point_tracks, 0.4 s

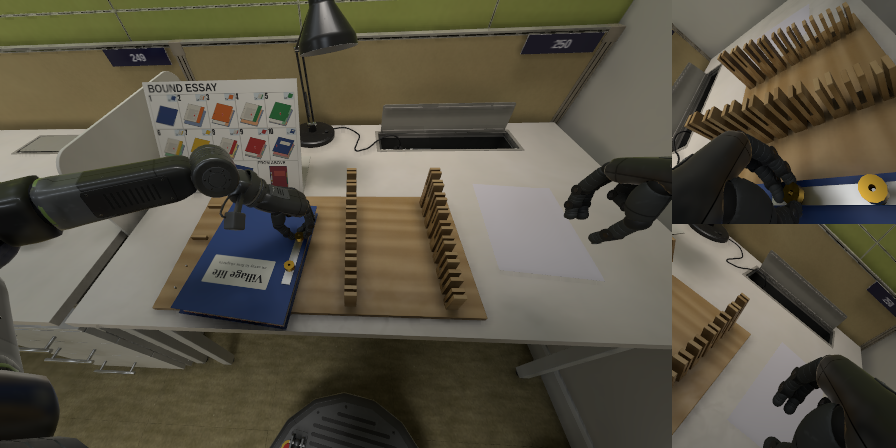R 368 -1 355, 4 65 76, 5 -76 65, 30, tips 15 25 124, 24 69 125, 7 69 126, -10 40 66, -21 39 59. L -89 22 559, 4 65 76, -95 26 -17, 9, tips 17 -35 123, 23 -64 126, 6 -55 122, -10 -43 56, -22 -42 51. Base. Head 13 40. Camera 499, -4 -64 -76
0: (671.3, 150.1, 0.263)
1: (598.9, 235.8, 0.339)
2: (577.7, 209.8, 0.371)
3: (0.015, 0.025, 0.124)
4: (0.024, 0.069, 0.125)
5: (0.007, 0.069, 0.126)
6: (-0.010, 0.040, 0.066)
7: (-0.021, 0.039, 0.059)
10: (286.0, 193.8, 0.467)
11: (289.8, 234.1, 0.556)
12: (302.3, 230.7, 0.561)
13: (0.017, -0.035, 0.123)
14: (0.023, -0.064, 0.126)
15: (0.006, -0.055, 0.122)
16: (-0.010, -0.043, 0.056)
17: (-0.022, -0.042, 0.051)
base: (0.000, 0.000, 0.000)
head: (0.222, 0.694)

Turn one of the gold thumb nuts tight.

0: (672.1, 150.2, 0.263)
1: (599.5, 235.9, 0.339)
2: (578.2, 209.8, 0.371)
5: (0.007, 0.068, 0.126)
7: (-0.021, 0.039, 0.060)
10: (286.7, 194.3, 0.466)
11: (292.6, 231.9, 0.560)
12: (300.6, 233.8, 0.556)
13: (0.015, -0.061, 0.112)
14: (0.021, -0.042, 0.118)
15: (0.006, -0.051, 0.121)
16: (-0.011, -0.042, 0.056)
head: (0.224, 0.694)
